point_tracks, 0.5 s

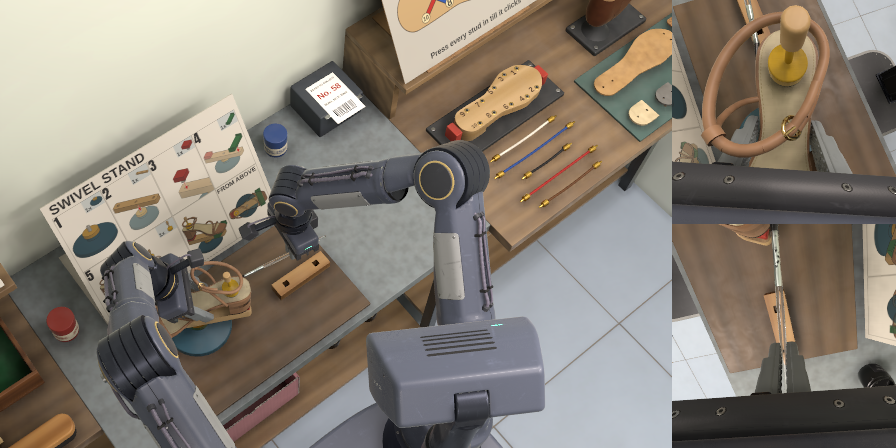R -82 50 1845, -4 47 88, -51 -76 39, 5. L -247 145 1805, 46 33 83, 22 86 -46, 52. Base. Camera 2590, 4 -48 -88
0: (291.8, 219.0, 1.739)
1: (295.2, 254.1, 1.840)
2: (288.8, 244.1, 1.850)
10: (163.5, 283.3, 1.706)
11: (205.3, 318.4, 1.789)
12: (199.3, 283.9, 1.821)
base: (0.000, 0.000, 0.000)

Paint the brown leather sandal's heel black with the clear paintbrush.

0: (305.4, 246.7, 1.714)
1: (305.7, 280.6, 1.815)
2: (304.6, 271.0, 1.825)
10: (163.4, 283.2, 1.706)
11: (204.5, 313.2, 1.794)
12: (199.9, 288.0, 1.818)
